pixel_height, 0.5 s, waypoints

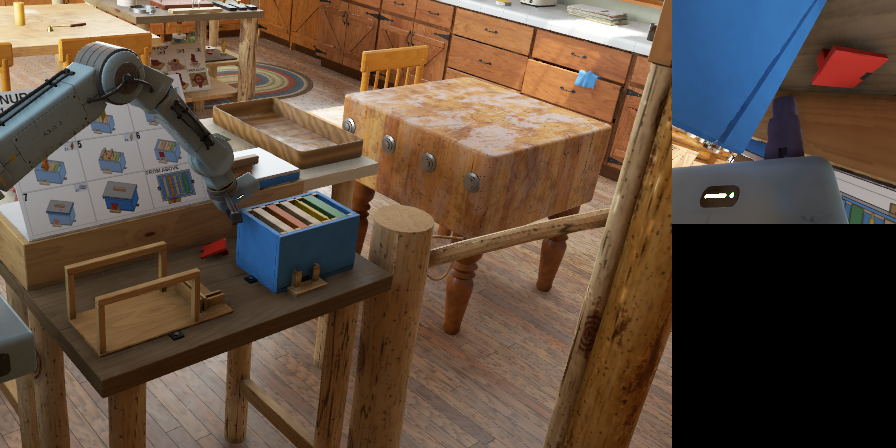R -160 763 1576, 26 90 35, -76 41 -50, 0. Base. Camera 852, 4 43 90, 99 -10 0

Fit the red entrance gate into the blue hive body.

R234221080500500500500 B500500500
